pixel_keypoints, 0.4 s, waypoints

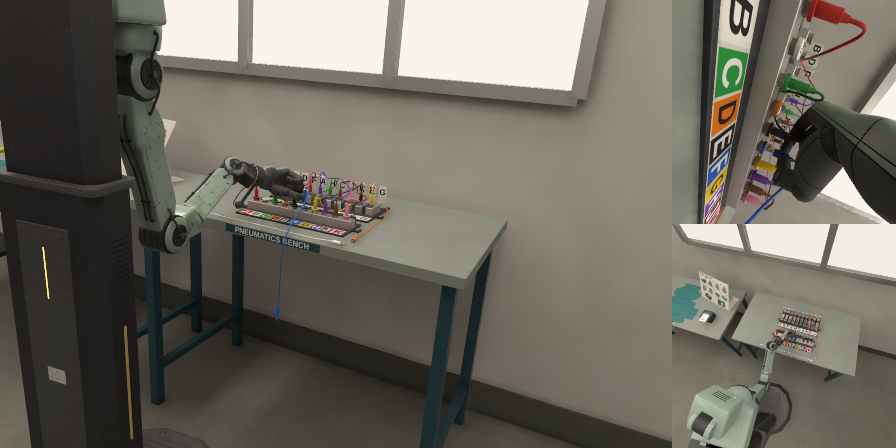R -96 -88 1750, 91 41 -5, 18 -31 93, 0, tips 21 42 130, 24 66 132, 8 54 75, -14 53 66. Base. Camera 1400, 7 -95 -31

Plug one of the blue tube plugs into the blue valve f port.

R437437502468460502469458502t503516492i504485490m500500501r500499501 B500500500
